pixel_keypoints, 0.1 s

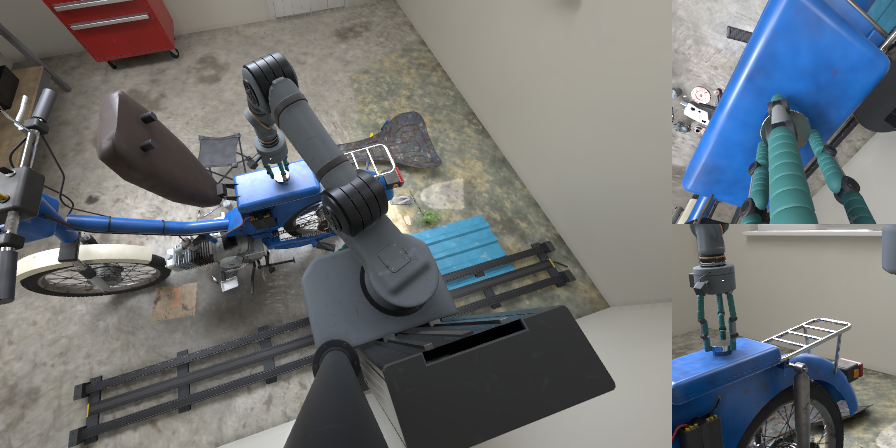R -216 -192 982, 0 40 92, 100 -2 1, 58. Camera 852, 0 -40 -92

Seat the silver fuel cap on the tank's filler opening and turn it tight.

R438398502438423508452431496
